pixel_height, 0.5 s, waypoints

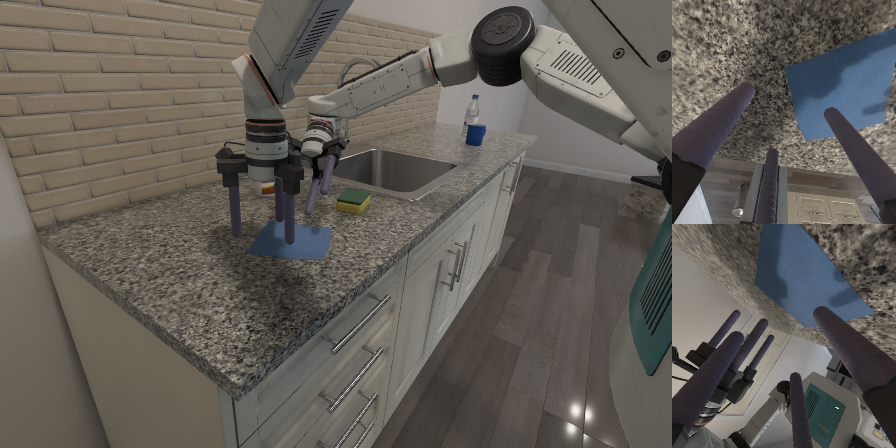R -55 254 685, -14 58 -80, 15 81 56, 94. L -107 274 569, 0 100 -2, 21 2 98, 94. Camera 341, 2 42 91, 100 -4 0

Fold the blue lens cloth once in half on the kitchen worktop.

R293214049482493507500 L284239026501492500500
